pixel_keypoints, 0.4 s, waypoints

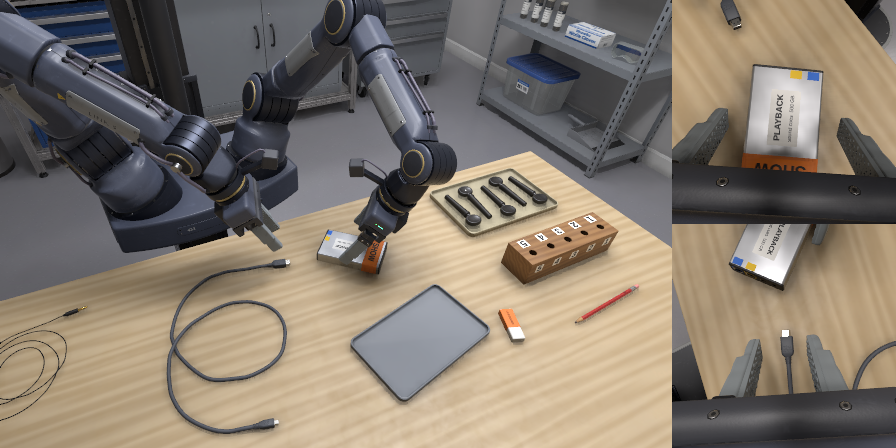R -114 19 794, 44 60 66, 20 66 -73, 40. L 35 27 841, -50 55 67, 28 -63 72, 99. Camera 626, 2 -75 -66

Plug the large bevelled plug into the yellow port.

R397450499435498499438532499 L551484526523506522509567525
